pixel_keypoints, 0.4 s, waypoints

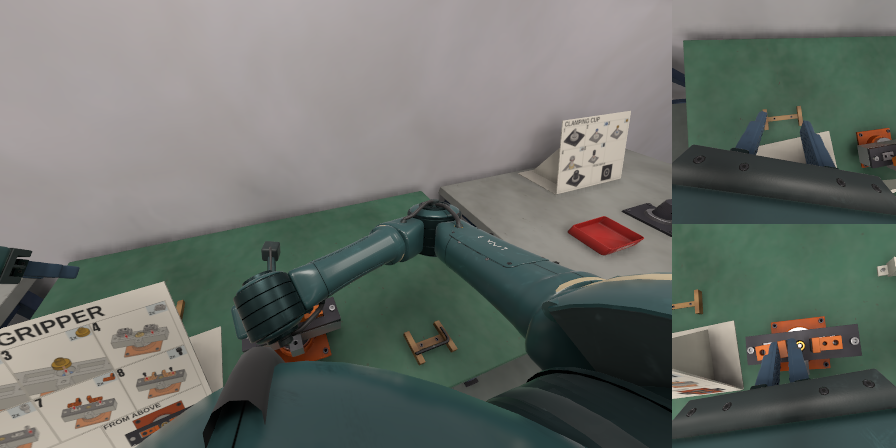R -116 168 435, -21 37 90, 91 -26 32, 12. L -488 82 384, 1 30 95, 100 0 -1, 48. Base. Head -17 43. Camera 1426, 0 -73 -68

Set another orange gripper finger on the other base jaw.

R436628522436632524446627513 L117556500 B500500500
